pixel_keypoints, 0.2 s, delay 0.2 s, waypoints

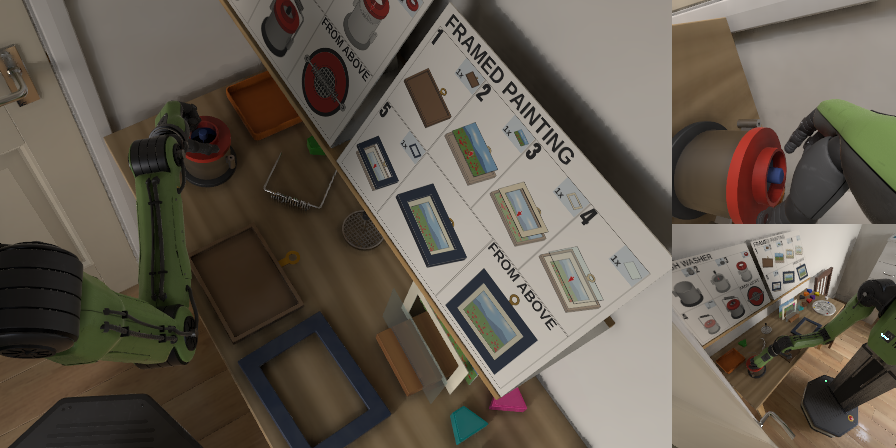R -256 -174 1369, 53 0 85, -57 -74 35, 47, tips 15 4 124, 15 88 125, 7 44 74, -10 41 66. Base. Camera 1257, 6 -46 -88

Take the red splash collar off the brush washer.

R319354504373382504358349503t499505500i500494500m500500500r500500500 B500500500
